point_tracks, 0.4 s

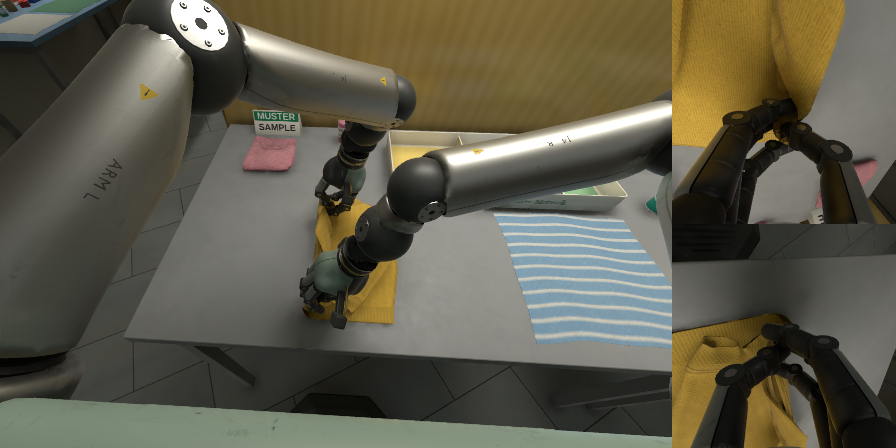R -37 140 541, -43 55 71, -90 -31 -31, 0, tips 0 -2 143, 23 -12 140, 0 12 149, -23 -9 142. L -13 -46 681, -29 57 77, -95 -22 -20, 0, tips 0 4 144, 23 5 143, 0 -13 149, -23 9 141. Base. Head 3 52. Camera 560, 0 -61 -79
0: (344.1, 268.4, 0.456)
1: (320.4, 296.6, 0.545)
2: (310.8, 294.3, 0.538)
3: (0.000, -0.002, 0.143)
4: (0.023, -0.012, 0.140)
5: (0.000, 0.012, 0.149)
6: (-0.023, -0.009, 0.142)
10: (345.4, 168.4, 0.589)
11: (325.6, 203.2, 0.679)
12: (333.5, 205.1, 0.683)
13: (0.000, 0.004, 0.144)
14: (0.023, 0.005, 0.143)
15: (0.000, -0.013, 0.149)
16: (-0.023, 0.009, 0.141)
base: (0.000, 0.000, 0.000)
head: (0.051, 0.907)

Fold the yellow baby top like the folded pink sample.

0: (348.7, 270.2, 0.459)
1: (322.4, 297.6, 0.547)
2: (313.0, 295.2, 0.540)
3: (0.000, 0.016, 0.131)
4: (0.023, -0.012, 0.141)
5: (0.000, -0.010, 0.140)
6: (-0.023, -0.012, 0.140)
10: (348.1, 170.2, 0.592)
11: (327.1, 204.1, 0.681)
12: (334.9, 206.1, 0.686)
13: (0.000, -0.018, 0.130)
14: (0.023, 0.011, 0.140)
15: (0.000, 0.010, 0.139)
16: (-0.023, 0.010, 0.140)
